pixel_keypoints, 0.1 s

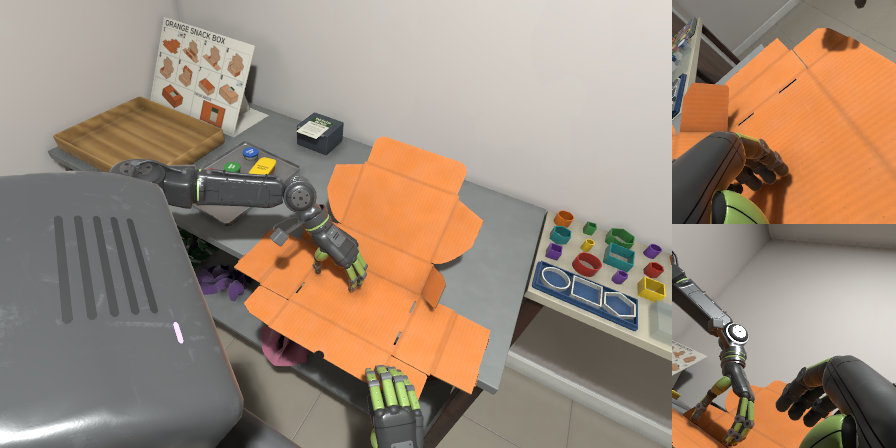R 63 285 655, -19 -38 91, -1 -92 -38, 46, tips 15 16 124, 21 77 125, 4 78 125, -13 79 122, -27 80 109. L -1 123 866, -5 70 71, -88 -37 30, 75, tips 15 -1 125, 21 -91 125, 4 -92 125, -12 -92 122, -27 -91 108. Base. Camera 1564, 6 -71 -70

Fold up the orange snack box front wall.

R558839500535766501536720498t500500500i500500500m500500500r500500500l500500500 L501533510484573506514594512t500491500i500505500m500502500r500501500l499498499 B500500500
